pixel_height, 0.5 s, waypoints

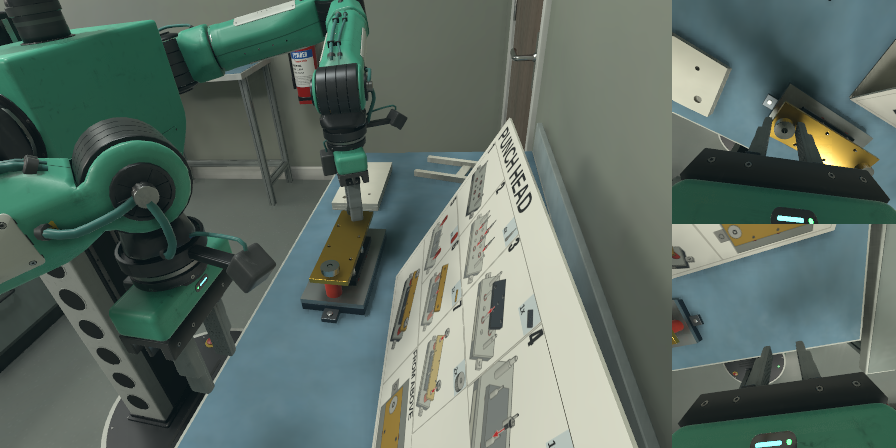R -166 321 272, -1 100 -1, -27 -1 -96, 35. L -15 376 635, 0 100 0, 12 0 -99, 34. Base. Camera 454, -7 54 84, 99 13 0

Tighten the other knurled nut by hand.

R211361133 L353207078499416500482 B500500500
